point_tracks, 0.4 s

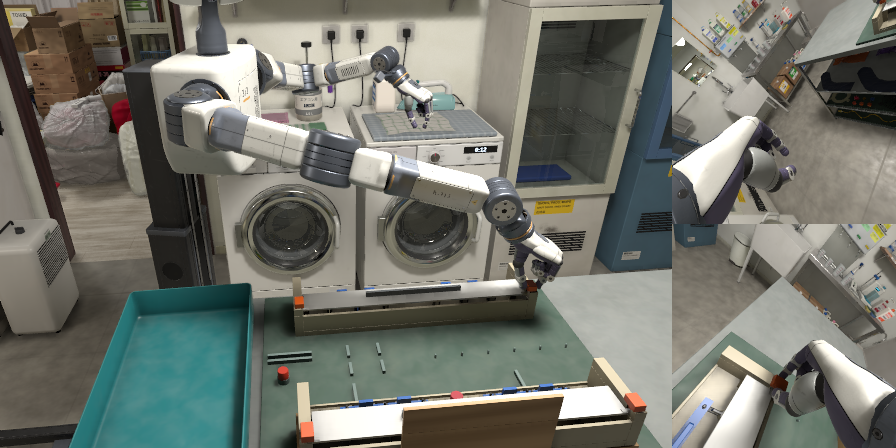R 400 121 1076, -2 89 46, 100 -3 9, 6, tips 16 32 124, 15 63 126, 7 45 65, -10 42 58, -21 41 53. L 261 -311 1632, 13 88 46, -89 -10 44, 7, tips 15 -31 124, 15 -62 125, 6 -43 74, -10 -40 66, -22 -39 59. Camera 717, -1 -88 -47
0: (541.4, 230.3, 1.021)
1: (523.7, 282.1, 1.075)
2: (536.1, 281.6, 1.078)
3: (0.016, 0.032, 0.124)
4: (0.015, 0.063, 0.126)
5: (0.007, 0.045, 0.065)
6: (-0.010, 0.042, 0.058)
7: (-0.021, 0.041, 0.053)
10: (416.6, 84.6, 1.577)
11: (414.7, 123.0, 1.638)
12: (422.9, 123.2, 1.626)
13: (0.015, -0.031, 0.124)
14: (0.015, -0.062, 0.125)
15: (0.006, -0.043, 0.074)
16: (-0.010, -0.040, 0.066)
17: (-0.022, -0.039, 0.059)

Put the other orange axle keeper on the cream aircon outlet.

0: (541.5, 230.9, 1.022)
1: (522.1, 282.7, 1.075)
2: (537.8, 282.0, 1.078)
3: (0.016, 0.028, 0.124)
4: (0.015, 0.067, 0.125)
5: (0.007, 0.045, 0.066)
6: (-0.010, 0.041, 0.060)
7: (-0.021, 0.040, 0.054)
10: (416.7, 84.6, 1.576)
11: (414.8, 123.1, 1.638)
12: (423.1, 123.2, 1.626)
15: (0.006, -0.044, 0.074)
16: (-0.010, -0.040, 0.067)
17: (-0.021, -0.039, 0.059)
